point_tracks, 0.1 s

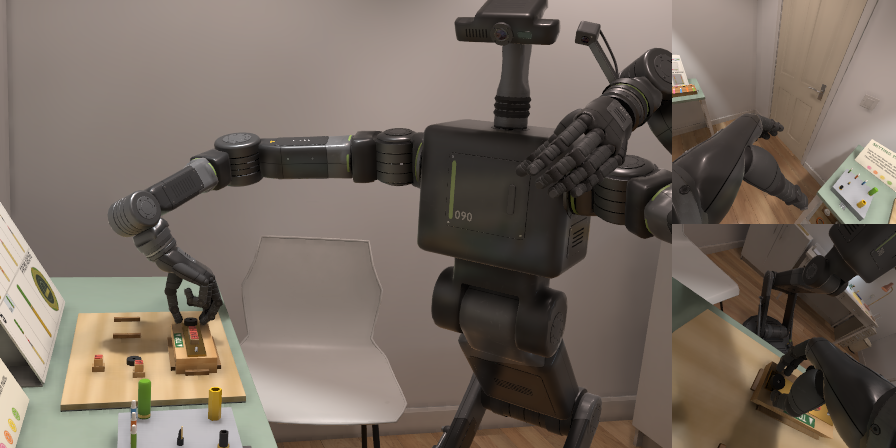R -269 172 1419, -6 98 19, 97 2 24, 30, tips 15 24 124, 24 69 126, 6 69 125, -10 40 66, -21 39 60. L 235 -65 913, -78 61 14, 10 -10 99, 96, tips 15 12 123, 21 -106 124, 4 -106 125, -13 -107 122, -28 -104 102. Camera 1320, 7 -98 -21
0: (192.0, 252.6, 1.396)
1: (176.6, 315.4, 1.413)
2: (203.7, 315.1, 1.425)
3: (0.015, 0.024, 0.124)
4: (0.024, 0.069, 0.126)
5: (0.006, 0.069, 0.125)
6: (-0.010, 0.040, 0.066)
7: (-0.021, 0.039, 0.060)
10: (614.0, 105.4, 0.897)
11: (523.8, 167.7, 0.970)
12: (539.2, 170.4, 0.855)
13: (0.015, 0.012, 0.123)
14: (0.021, -0.106, 0.124)
15: (0.004, -0.106, 0.125)
16: (-0.013, -0.107, 0.122)
17: (-0.028, -0.104, 0.102)

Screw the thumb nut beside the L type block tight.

0: (191.6, 253.4, 1.395)
1: (179.2, 316.8, 1.410)
2: (200.2, 315.0, 1.428)
3: (0.015, 0.028, 0.124)
4: (0.024, 0.062, 0.126)
5: (0.006, 0.064, 0.125)
7: (-0.021, 0.039, 0.059)
10: (614.5, 105.9, 0.896)
11: (524.1, 168.1, 0.970)
12: (539.5, 170.9, 0.855)
